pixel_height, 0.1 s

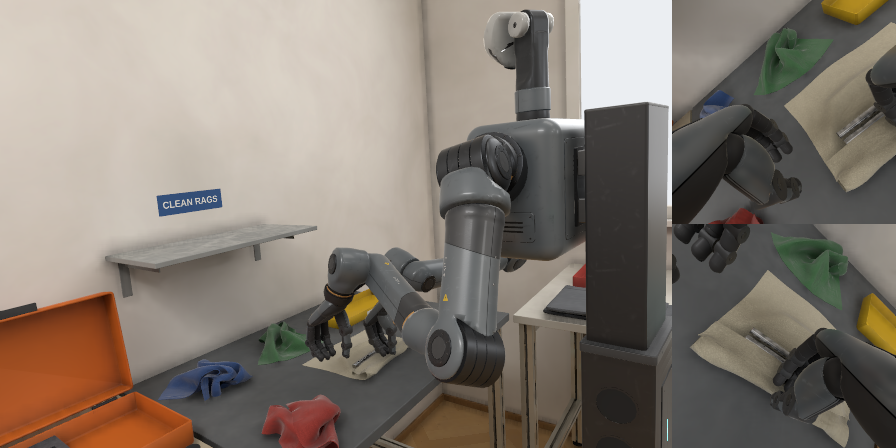R 92 471 1093, 24 95 -18, -74 30 60, 7, tips 17 35 123, 25 58 125, 6 58 125, -14 59 121. L -32 424 996, 15 98 -12, 76 -19 -62, 31, tips 17 -23 123, 26 -70 125, 6 -70 125, -15 -70 121. Base. Camera 502, -1 13 99, 100 8 0

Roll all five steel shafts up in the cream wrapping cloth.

R385348032500500500499t500500501i500500500m500500500r500500500 L336350079t500500500i500500500m500501500r500500500 B500500500
